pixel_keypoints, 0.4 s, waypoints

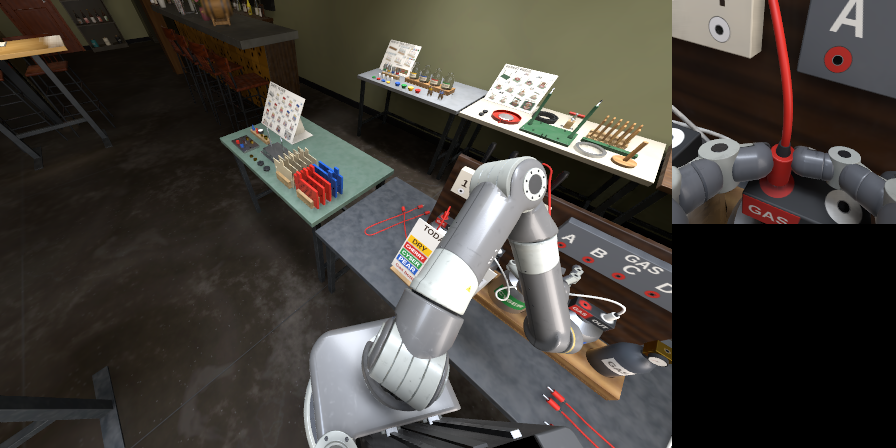R 662 136 746, 51 -46 73, 86 33 -39, 11, tips 0 -19 157, 30 94 176, 0 15 159, -30 95 176. Base. Camera 1668, 0 -64 -77

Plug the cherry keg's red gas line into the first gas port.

R706588485689556504703563499t500496501i500528483m500507501r500527484 B500500500
